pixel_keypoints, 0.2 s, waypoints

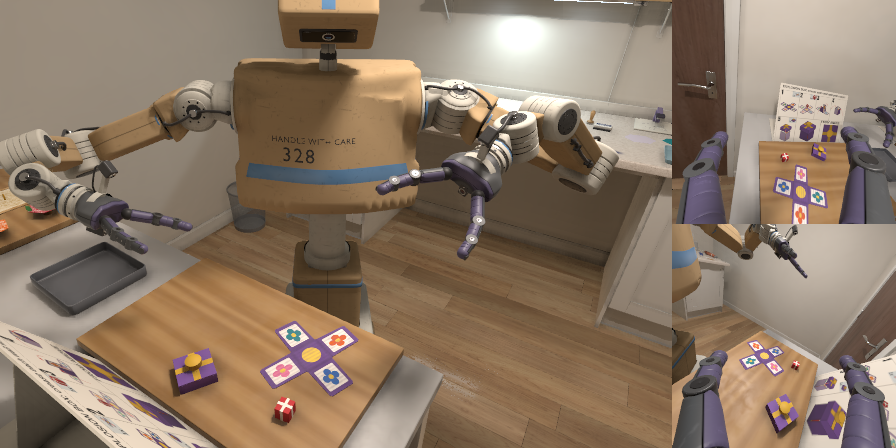R -294 20 728, 93 36 -5, -13 22 -97, 126, tips 0 -74 146, 0 74 147. L 125 -9 607, -73 56 -39, -69 -61 40, 126, tips 0 75 146, 0 -74 147. Base. Camera 1530, 1 -86 -51

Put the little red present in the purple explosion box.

R275475485354507483321523499t500512500i500488500 L628438508547458486611550528t500488500i500512500 B500500501
